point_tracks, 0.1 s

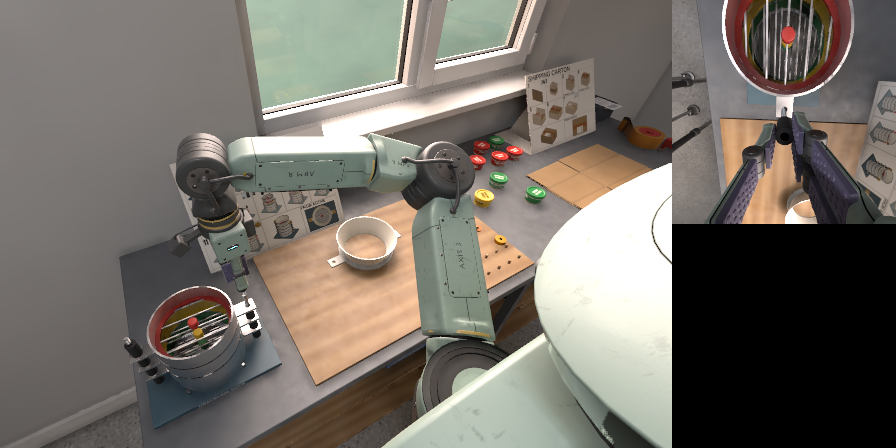R -181 98 636, 0 72 70, -52 -59 61, 16. Base. Camera 736, 0 -73 -69
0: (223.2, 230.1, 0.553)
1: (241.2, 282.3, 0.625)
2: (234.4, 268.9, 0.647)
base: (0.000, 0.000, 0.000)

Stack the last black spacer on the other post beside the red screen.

0: (225.0, 235.7, 0.562)
1: (241.8, 285.4, 0.636)
2: (236.2, 274.3, 0.655)
